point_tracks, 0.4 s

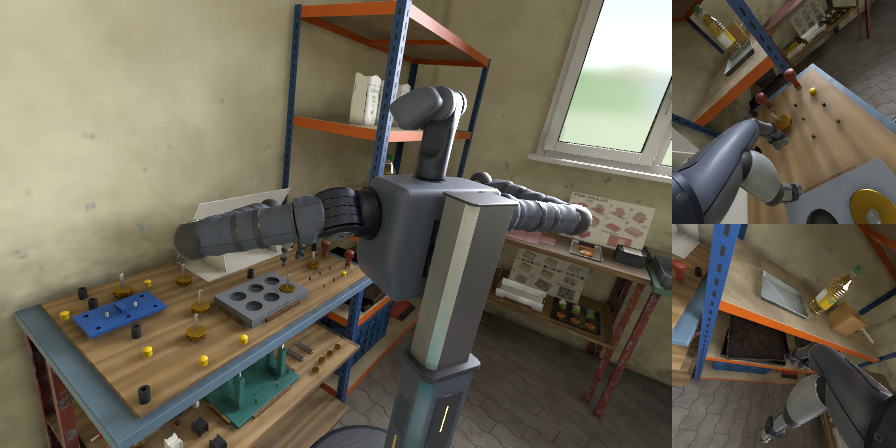R 434 -6 1387, -12 93 33, -46 -35 81, 96, tips 15 -12 123, 21 106 124, 4 106 125, -13 107 122, -28 104 102. L -155 123 1211, -11 94 33, -56 22 -80, 58, tips 15 -10 124, 24 -83 125, 7 -84 125, -10 -40 66, -22 -39 60. Base. Camera 632, 12 -94 -33
0: (450.3, 192.7, 1.347)
1: (454.1, 226.7, 1.340)
2: (433.3, 216.7, 1.434)
3: (0.015, -0.012, 0.123)
4: (0.021, 0.106, 0.124)
5: (0.004, 0.106, 0.125)
6: (-0.013, 0.107, 0.122)
7: (-0.028, 0.104, 0.102)
10: (293.0, 225.9, 1.171)
11: (283.0, 261.4, 1.179)
12: (297.8, 254.8, 1.242)
13: (0.015, -0.010, 0.124)
14: (0.024, -0.083, 0.125)
15: (0.007, -0.084, 0.125)
16: (-0.010, -0.040, 0.066)
17: (-0.022, -0.039, 0.060)
base: (0.000, 0.000, 0.000)

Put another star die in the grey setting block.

0: (450.4, 192.7, 1.347)
1: (454.2, 226.8, 1.340)
2: (433.4, 216.7, 1.434)
10: (309.5, 215.7, 1.244)
11: (299.0, 248.8, 1.253)
12: (313.5, 243.7, 1.313)
14: (0.024, -0.084, 0.125)
15: (0.006, -0.084, 0.125)
17: (-0.021, -0.039, 0.060)
